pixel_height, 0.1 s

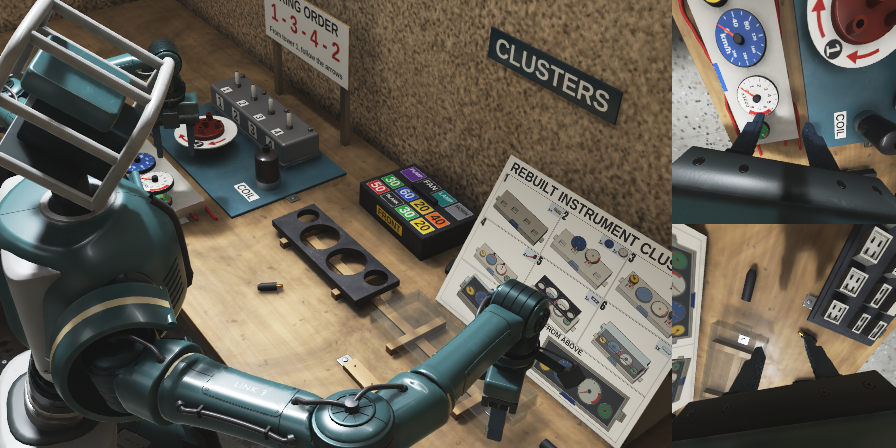R 234 932 769, 0 100 1, -34 1 -94, 55. L -334 933 1472, -1 100 0, 98 1 17, 54. Base. Camera 1049, 0 61 79, 100 0 0

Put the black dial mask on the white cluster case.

R499414117 L197158115499548500509 B500500500
